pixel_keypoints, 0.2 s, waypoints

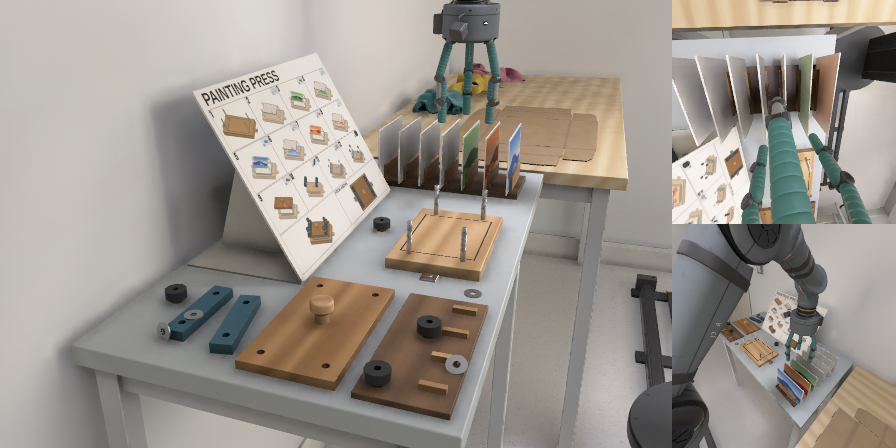R 246 -208 1206, 2 93 37, 95 -13 28, 83. Base. Camera 416, -2 -93 -37

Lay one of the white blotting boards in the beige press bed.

R628232507606329523642329493 B500500500
